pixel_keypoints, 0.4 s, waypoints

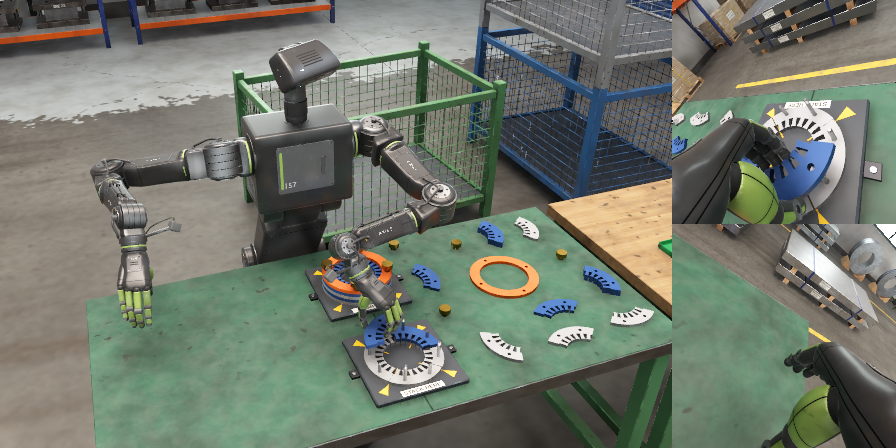R -459 201 1669, 2 85 53, 16 52 -84, 96, tips 15 -12 123, 21 106 124, 4 106 125, -13 107 122, -28 104 102. L 101 260 1709, -1 90 44, -87 -23 44, 43, tips 16 -17 124, 21 -75 125, 5 -74 126, -12 -79 122, -28 -71 110. Base. Camera 1217, -1 -85 -53

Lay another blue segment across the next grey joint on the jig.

R304562500314600500311644500 L541593500531650499547659503t501477495i500514497m500507498r500503500l500500500
